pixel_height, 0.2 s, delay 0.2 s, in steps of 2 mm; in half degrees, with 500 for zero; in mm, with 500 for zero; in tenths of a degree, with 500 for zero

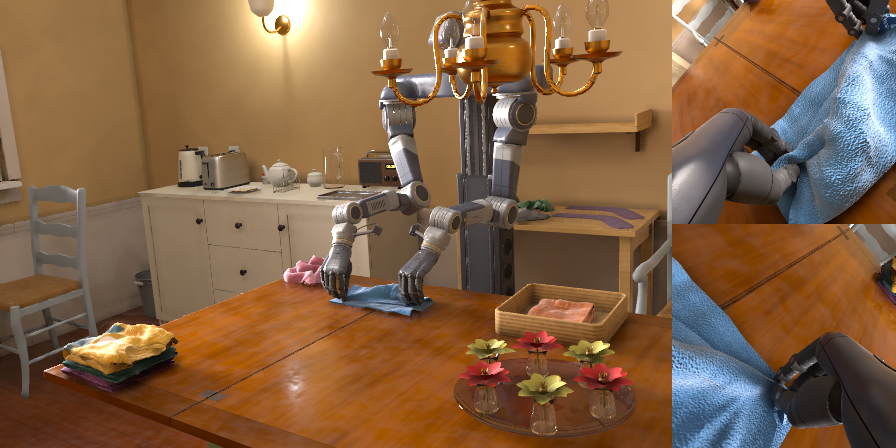R -20 579 1871, 3 100 7, -42 8 -90, 0, tips 19 49 121, 22 62 128, 2 49 124, -13 47 122, -28 49 109. L 169 580 1783, -2 100 -1, 82 2 57, 0, tips 21 -45 122, 22 -60 127, 6 -53 125, -13 -49 121, -28 -51 109. Base. Camera 1362, -1 19 98, 100 7 0

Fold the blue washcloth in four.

R342295390500500500515t495479504i498501497m502516502r500517500l500514500 L411300390500500500516t494517503i499496499m498488500r500485500l499487501
